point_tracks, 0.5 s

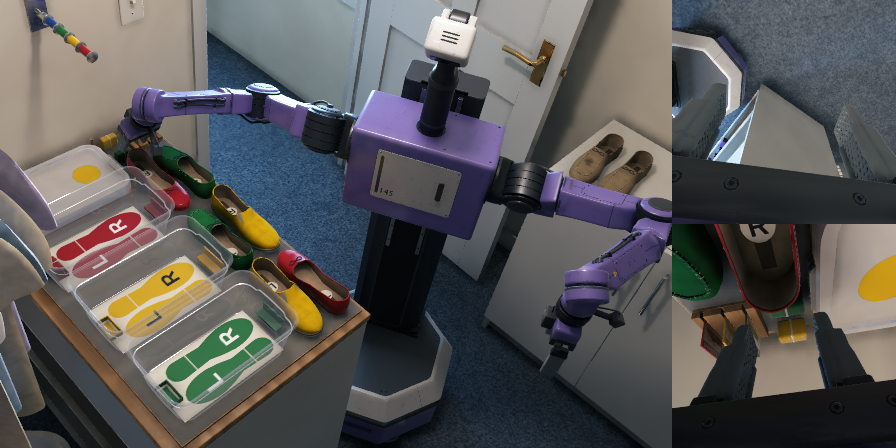R -535 -217 1922, -44 32 84, -70 46 -54, 50. L 447 262 1519, -11 69 72, -30 67 -68, 94. Base. Camera 2204, 11 -69 -72
0: (141.1, 120.2, 1.822)
1: (142.7, 135.1, 1.941)
2: (119.8, 145.7, 1.903)
10: (569.7, 314.6, 1.433)
11: (547.2, 371.0, 1.481)
12: (552.8, 328.0, 1.558)
base: (0.000, 0.000, 0.000)

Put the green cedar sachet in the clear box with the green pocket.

0: (134.2, 120.7, 1.852)
1: (136.0, 135.8, 1.972)
2: (113.7, 146.6, 1.933)
10: (569.6, 314.5, 1.433)
11: (547.1, 371.0, 1.481)
12: (552.7, 327.9, 1.558)
